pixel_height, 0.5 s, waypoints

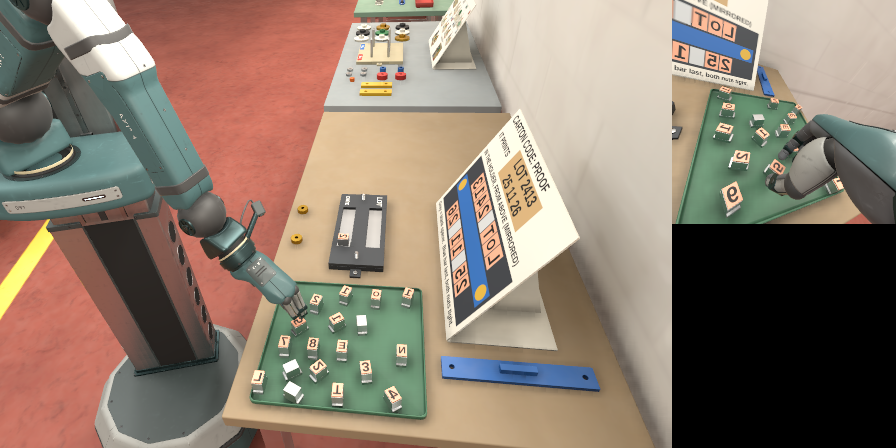R -109 609 507, 19 96 18, 69 0 -73, 14, tips 15 26 124, 15 68 126, 6 43 74. Base. Camera 671, -3 63 77, 100 5 0

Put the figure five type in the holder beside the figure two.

R289311061500503500501t500500500i500500500m500500500 B500500500
